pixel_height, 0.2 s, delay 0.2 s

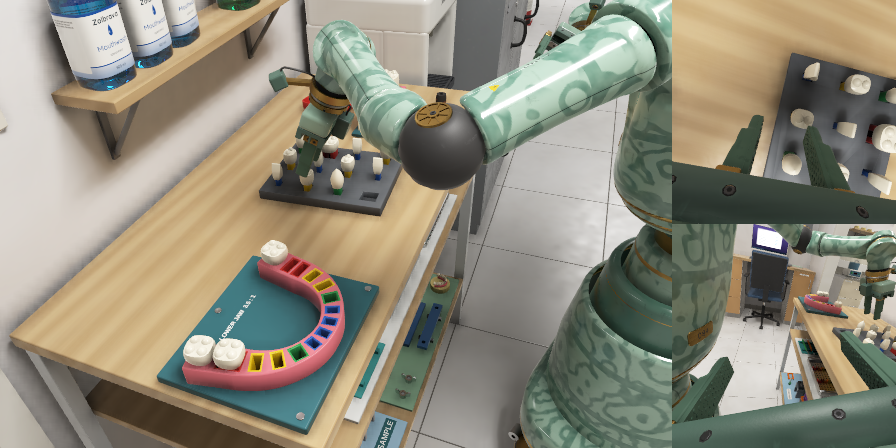R 413 453 1029, -49 10 -87, -82 -41 41, 110. L -80 496 822, -35 93 11, 31 0 95, 42. Camera 589, -4 61 79, 100 7 0

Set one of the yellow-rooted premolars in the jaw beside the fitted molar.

R566070136 L311153091500501500500
